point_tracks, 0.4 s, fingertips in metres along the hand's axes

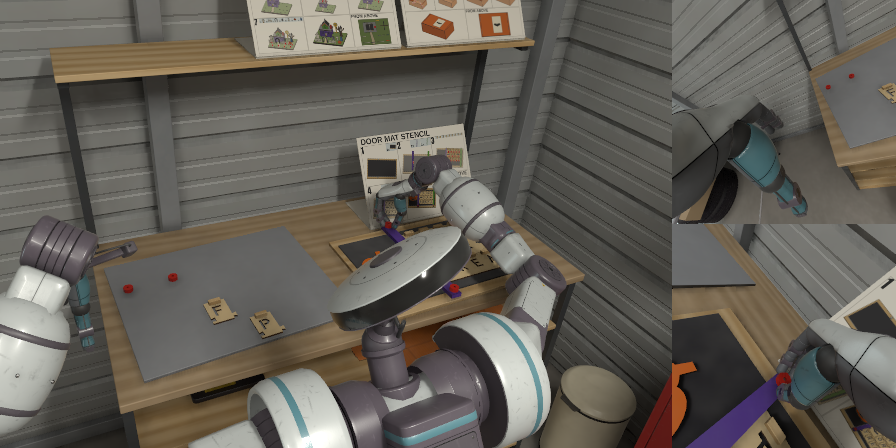R 169 -5 1872, -5 85 53, -81 -35 47, 14, tips 17 40 152, 30 75 154, 6 73 153. L -470 170 1040, -6 85 52, 66 43 -62, 119, tips 21 14 152, 30 -130 154, 6 -130 154. Base. Camera 1021, 6 -85 -53
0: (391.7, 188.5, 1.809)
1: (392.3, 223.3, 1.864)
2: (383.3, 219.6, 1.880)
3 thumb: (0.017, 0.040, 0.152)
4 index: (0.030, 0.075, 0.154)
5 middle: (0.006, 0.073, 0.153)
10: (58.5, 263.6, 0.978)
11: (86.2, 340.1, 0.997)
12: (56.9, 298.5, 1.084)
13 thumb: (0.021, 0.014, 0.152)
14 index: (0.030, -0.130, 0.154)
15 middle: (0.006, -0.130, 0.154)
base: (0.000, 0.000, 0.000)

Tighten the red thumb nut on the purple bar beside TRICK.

0: (391.5, 188.2, 1.810)
1: (389.6, 222.6, 1.867)
2: (385.5, 219.7, 1.880)
3 thumb: (0.028, 0.066, 0.143)
4 index: (0.029, 0.061, 0.149)
5 middle: (0.006, 0.067, 0.150)
10: (58.6, 263.4, 0.978)
11: (86.3, 339.9, 0.998)
12: (57.0, 298.3, 1.084)
